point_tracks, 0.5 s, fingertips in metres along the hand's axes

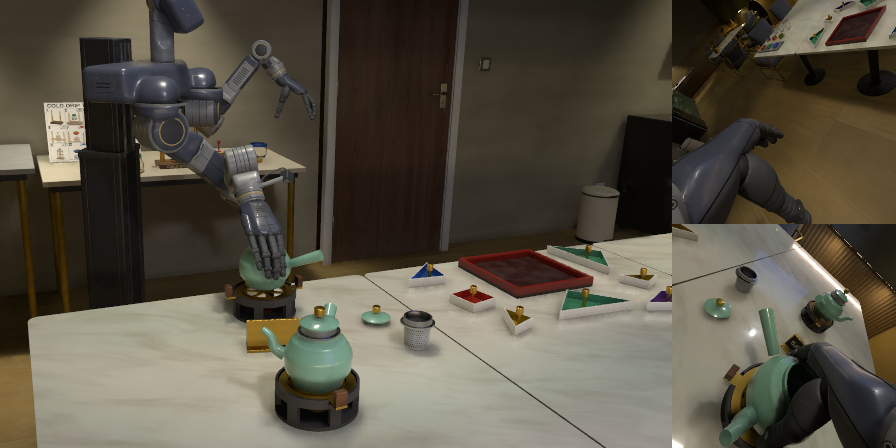R -147 87 1478, -1 95 30, 48 27 -83, 96, tips 15 -13 122, 21 108 123, 4 107 126, -13 106 122, -28 101 104. L -138 -363 2258, -4 96 27, -100 -4 2, 96, tips 15 12 123, 21 -106 124, 4 -106 125, -13 -107 122, -28 -104 102. Base. Camera 606, 3 -96 -27
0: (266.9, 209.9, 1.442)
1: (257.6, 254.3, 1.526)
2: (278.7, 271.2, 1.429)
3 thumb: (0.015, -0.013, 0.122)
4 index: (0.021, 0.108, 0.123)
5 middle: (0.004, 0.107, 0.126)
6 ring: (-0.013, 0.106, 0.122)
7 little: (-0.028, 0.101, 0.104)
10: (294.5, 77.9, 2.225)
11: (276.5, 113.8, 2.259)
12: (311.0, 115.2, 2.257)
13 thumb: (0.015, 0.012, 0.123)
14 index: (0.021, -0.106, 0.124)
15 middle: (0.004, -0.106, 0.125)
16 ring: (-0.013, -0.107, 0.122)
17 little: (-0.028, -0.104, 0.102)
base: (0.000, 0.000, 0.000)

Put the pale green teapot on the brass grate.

0: (267.0, 217.2, 1.447)
1: (258.0, 261.5, 1.529)
2: (277.9, 277.9, 1.436)
3 thumb: (0.011, 0.012, 0.125)
4 index: (0.019, 0.087, 0.128)
5 middle: (0.006, 0.091, 0.127)
6 ring: (-0.011, 0.096, 0.124)
10: (294.4, 77.9, 2.225)
11: (276.4, 113.8, 2.259)
12: (311.0, 115.2, 2.257)
